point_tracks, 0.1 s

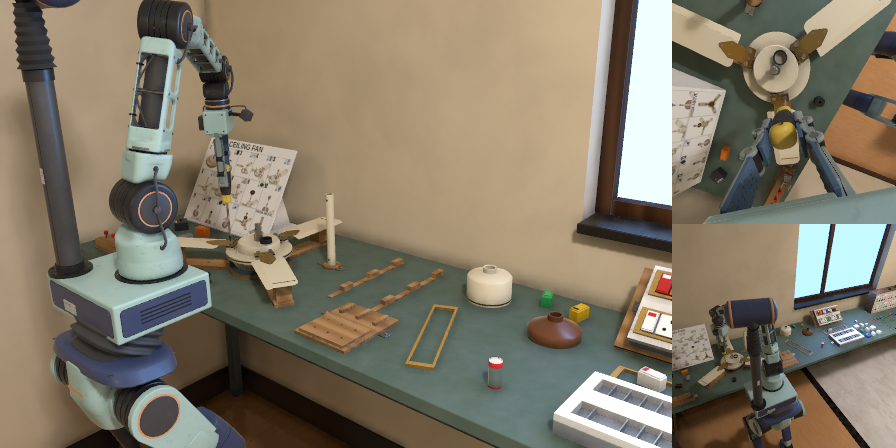R -296 -125 1761, 4 94 33, -7 33 -94, 31. Base. Camera 689, -3 -95 -31
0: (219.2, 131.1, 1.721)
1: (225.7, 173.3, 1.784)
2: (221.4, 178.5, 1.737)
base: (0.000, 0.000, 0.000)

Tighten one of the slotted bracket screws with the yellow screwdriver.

0: (219.8, 131.2, 1.720)
1: (221.8, 174.1, 1.778)
2: (225.7, 177.8, 1.742)
